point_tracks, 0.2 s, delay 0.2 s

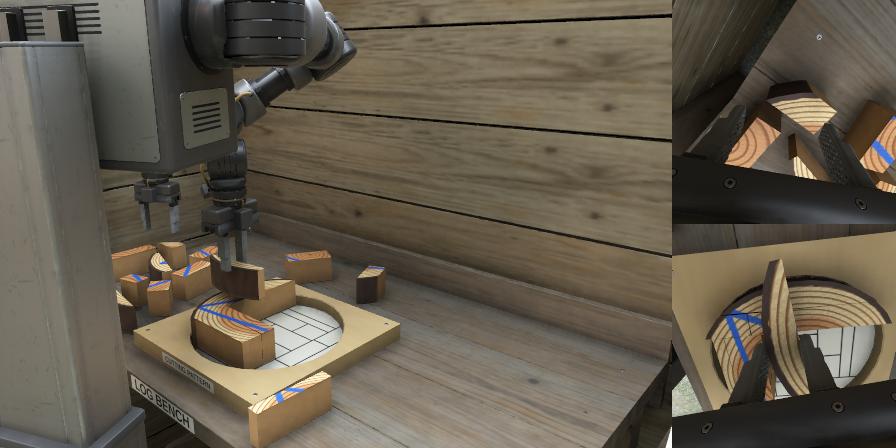R -204 76 1164, 1 96 29, 58 -24 78, 32. L -463 8 1548, 1 96 29, 94 8 -32, 76. Base. Camera 556, -1 -96 -29
0: (228.7, 202.6, 1.130)
1: (223.1, 264.9, 1.144)
2: (241.9, 257.3, 1.184)
10: (155.4, 181.5, 1.513)
11: (175.4, 227.4, 1.532)
12: (144.8, 224.3, 1.563)
base: (0.000, 0.000, 0.000)

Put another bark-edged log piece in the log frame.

0: (228.6, 202.2, 1.128)
1: (224.8, 263.7, 1.146)
2: (240.1, 257.6, 1.179)
10: (155.3, 181.3, 1.511)
11: (175.4, 227.2, 1.531)
12: (144.7, 224.1, 1.561)
base: (-0.066, 0.002, -0.062)
